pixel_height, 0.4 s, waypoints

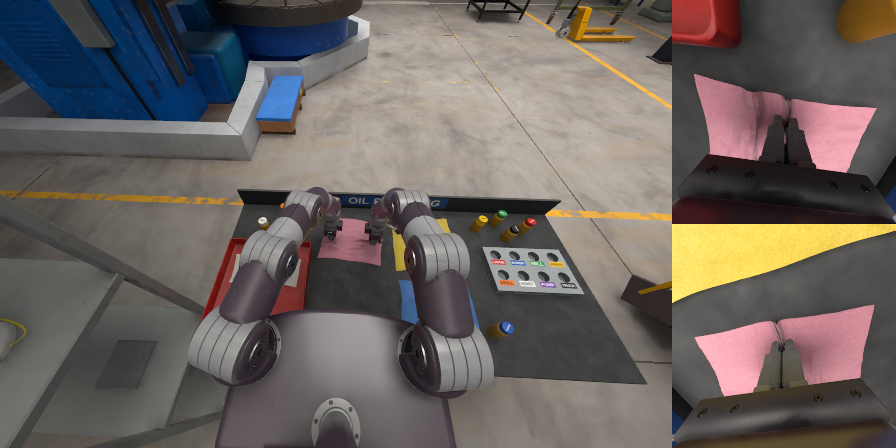R 164 866 508, 0 100 0, -14 0 -99, 6. L -18 866 532, 0 100 0, 15 0 99, 8. Base. Camera 879, 0 82 57, 100 0 0

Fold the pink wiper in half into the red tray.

R372240010500500500495 L331236010499500500495 B500500500
